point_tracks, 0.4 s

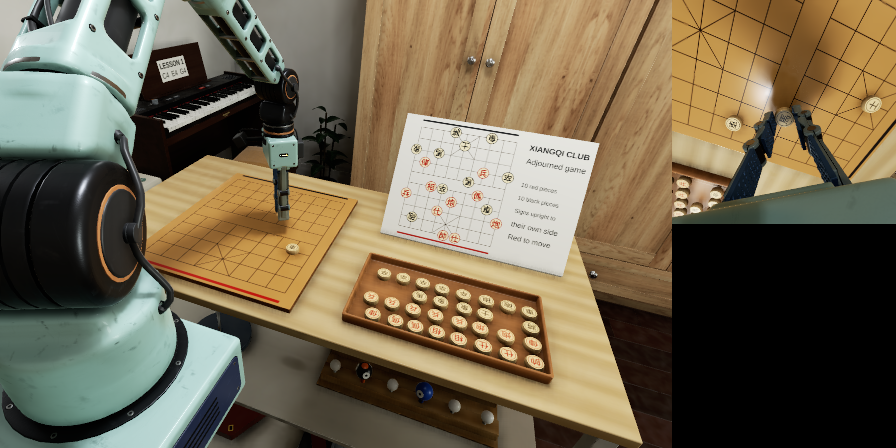R -128 -39 885, -5 84 55, -31 -53 79, 28. Base. Camera 1306, 6 -83 -55
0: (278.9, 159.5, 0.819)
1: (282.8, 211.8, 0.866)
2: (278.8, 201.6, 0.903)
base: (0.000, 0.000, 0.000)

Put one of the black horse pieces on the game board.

0: (271.8, 168.5, 0.847)
1: (274.5, 215.4, 0.905)
2: (273.0, 211.2, 0.921)
